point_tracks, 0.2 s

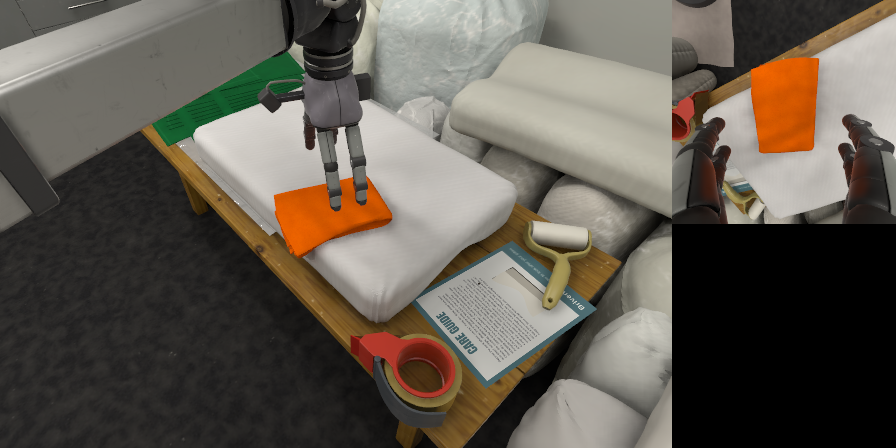R -4 -85 601, 3 70 72, -28 -68 68, 126, tips 18 -74 147, 18 74 147, -18 74 147, -18 -74 147. Camera 564, -3 -70 -72
0: (329.1, 90.9, 0.515)
1: (347.3, 197.2, 0.552)
2: (320.0, 139.2, 0.651)
3: (0.018, -0.074, 0.147)
4: (0.018, 0.074, 0.147)
5: (-0.018, 0.074, 0.147)
6: (-0.018, -0.074, 0.147)

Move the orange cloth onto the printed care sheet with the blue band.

0: (330.0, 110.6, 0.535)
1: (347.5, 211.9, 0.572)
2: (321.0, 153.5, 0.671)
